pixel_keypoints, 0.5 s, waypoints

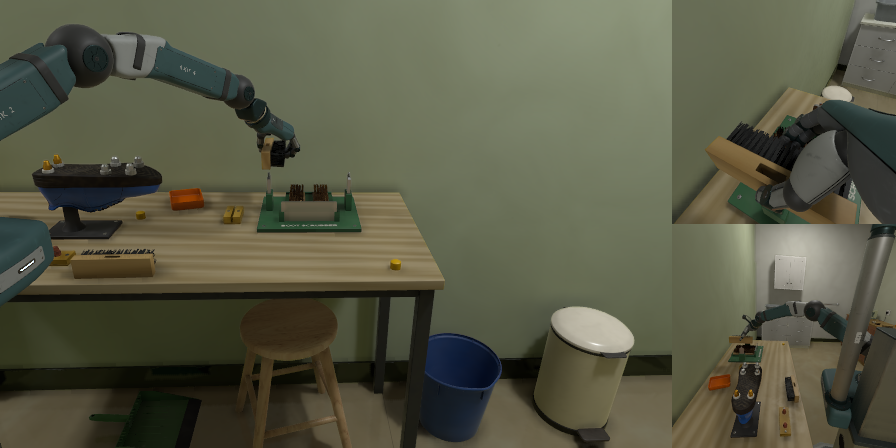R -164 -199 1287, -25 49 83, 97 8 24, 52, tips 15 13 124, 21 81 125, 4 81 125. Base. Camera 522, 2 -91 -40

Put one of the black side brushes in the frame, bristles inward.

R446362511429403512450406509t501516498i500488499m500494499 B500500500
